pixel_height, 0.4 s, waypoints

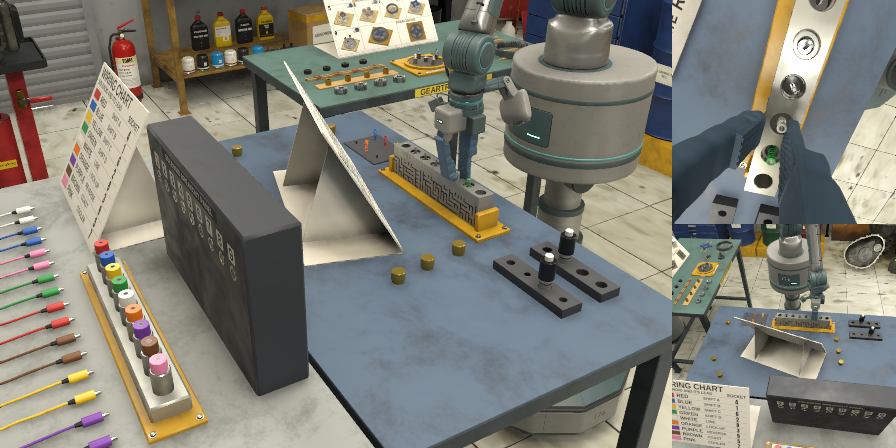R 244 632 1301, 2 100 0, 88 -2 48, 21. Base. Camera 726, -1 50 87, 100 2 0

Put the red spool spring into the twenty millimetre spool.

R462171093501500499502 B500501500
